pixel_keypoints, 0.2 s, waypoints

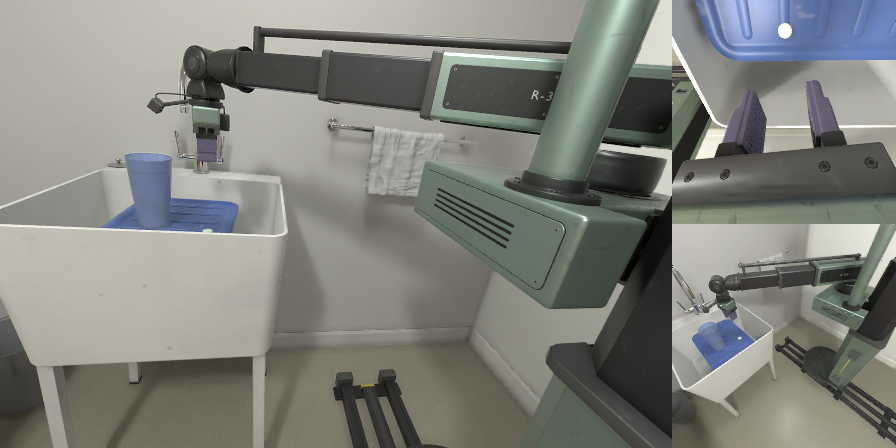R -297 -160 694, -12 93 34, -36 -36 86, 40. Base. Camera 563, 13 -93 -34

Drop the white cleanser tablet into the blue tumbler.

R370326510371411510371404509 B500500500
